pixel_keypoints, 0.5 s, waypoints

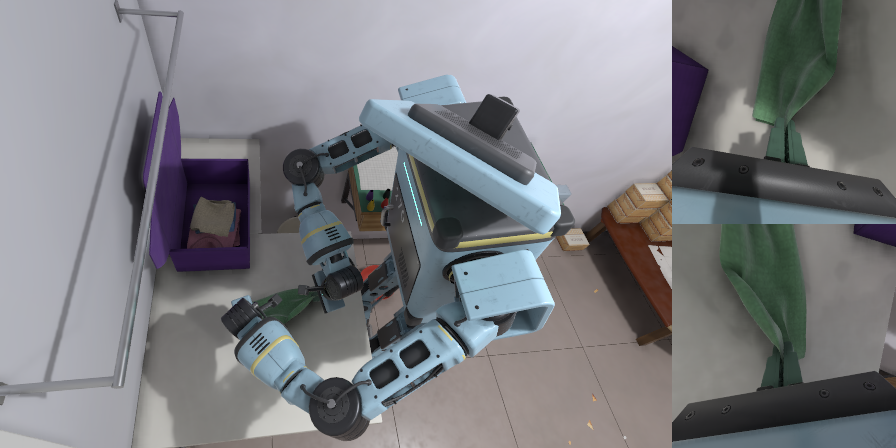R -58 212 1170, -38 33 86, -33 -92 20, 2. L -235 266 1106, -10 25 96, 34 92 -20, 2. Base. Camera 1139, 13 -55 -82

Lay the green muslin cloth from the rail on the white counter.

R499615502483627503479612502 L415665498419666500416650499 B500500500
